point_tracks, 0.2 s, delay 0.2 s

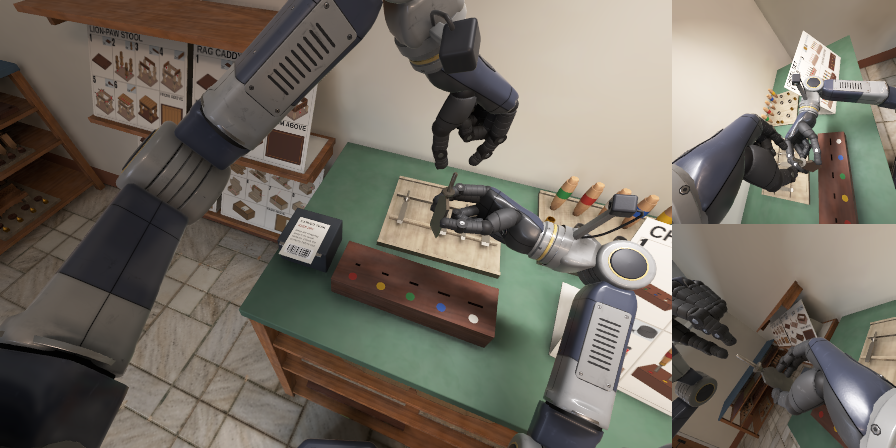R 167 -17 492, -99 9 -7, -11 -76 64, 23, tips 15 28 124, 24 66 125, 6 66 125, -10 43 56, -22 42 51. L 159 -85 411, 0 65 76, -99 10 -9, 17, tips 15 -24 125, 15 -68 125, 6 -44 75, -10 -40 66, -21 -39 60. Base. Camera 649, 0 -65 -76
0: (518.3, 205.5, 0.501)
1: (448.4, 222.4, 0.479)
2: (439.2, 202.0, 0.506)
3: (0.015, 0.028, 0.124)
4: (0.024, 0.066, 0.125)
5: (0.006, 0.066, 0.125)
6: (-0.010, 0.043, 0.056)
7: (-0.022, 0.042, 0.051)
10: (494.6, 59.6, 0.320)
11: (445.4, 158.0, 0.410)
12: (472.8, 155.6, 0.413)
13: (0.015, -0.024, 0.125)
14: (0.015, -0.068, 0.125)
15: (0.006, -0.044, 0.075)
16: (-0.010, -0.040, 0.066)
17: (-0.021, -0.039, 0.060)
base: (0.000, 0.000, 0.000)

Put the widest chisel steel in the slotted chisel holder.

0: (518.3, 205.3, 0.501)
1: (446.8, 218.6, 0.483)
2: (440.7, 205.2, 0.501)
3: (0.018, 0.046, 0.119)
4: (0.022, 0.056, 0.122)
5: (0.006, 0.057, 0.121)
7: (-0.021, 0.042, 0.051)
10: (494.3, 59.6, 0.320)
11: (445.2, 158.0, 0.410)
12: (472.8, 155.6, 0.413)
14: (0.015, -0.069, 0.125)
base: (-0.028, -0.054, -0.160)
